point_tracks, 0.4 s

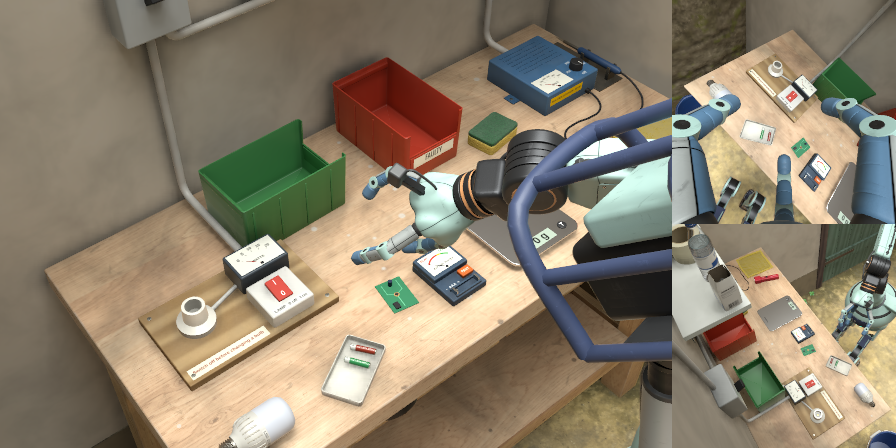R 62 9 1134, -66 27 70, 49 -56 67, 94, tips 0 -60 146, 46 27 147, -46 27 147. Camera 2022, -4 -71 -71
0: (448.7, 204.0, 1.050)
1: (361.5, 254.2, 1.095)
2: (399.8, 206.4, 1.173)
3: (0.000, -0.060, 0.146)
4: (0.046, 0.027, 0.147)
5: (-0.046, 0.027, 0.147)

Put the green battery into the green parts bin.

0: (417.9, 224.2, 1.094)
1: (359.5, 282.3, 1.159)
2: (385.2, 243.7, 1.213)
3: (0.000, -0.046, 0.147)
4: (0.030, 0.017, 0.147)
5: (-0.030, 0.017, 0.147)
